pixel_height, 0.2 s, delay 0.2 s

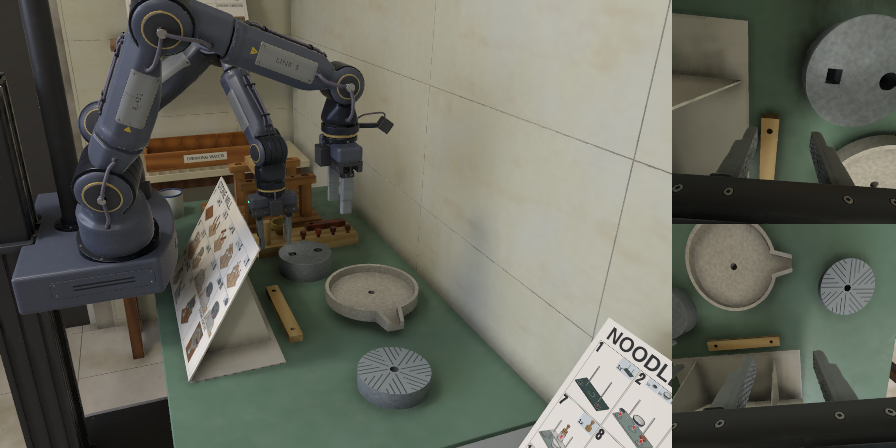R 9 403 1015, 0 100 0, 34 0 -94, 59. L -144 603 1247, 4 99 -10, 94 0 34, 54. Base. Camera 726, 0 41 91, 100 -1 0

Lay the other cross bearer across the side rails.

R338200322 L280268097489500497500 B500500500
